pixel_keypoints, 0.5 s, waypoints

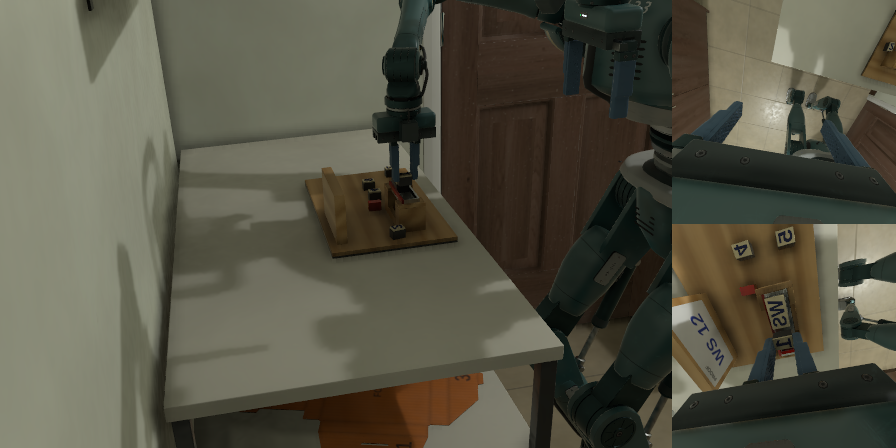R 132 -97 1377, 6 91 42, 98 -13 14, 25. L 341 -169 948, 6 90 43, -20 -41 89, 110. Base. Camera 618, -6 -90 -42

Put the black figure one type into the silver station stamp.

R566345506562435507572433505 L764169500 B500500500
